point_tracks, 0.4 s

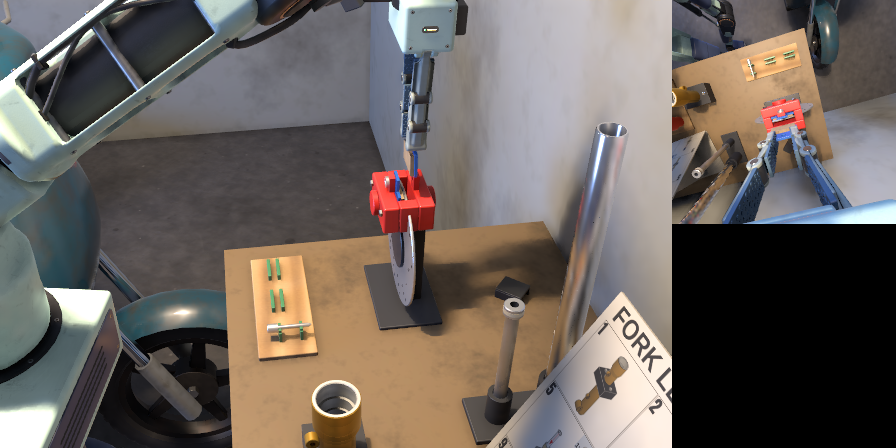R 98 -121 1043, 0 80 60, -12 -59 80, 23. Base. Camera 810, -1 -80 -60
0: (418.8, 37.8, 0.971)
1: (416.3, 135.5, 1.026)
2: (409.7, 118.5, 1.060)
base: (0.000, 0.000, 0.000)

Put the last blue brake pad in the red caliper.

0: (417.7, 45.0, 0.977)
1: (413.6, 137.0, 1.041)
2: (410.5, 129.0, 1.057)
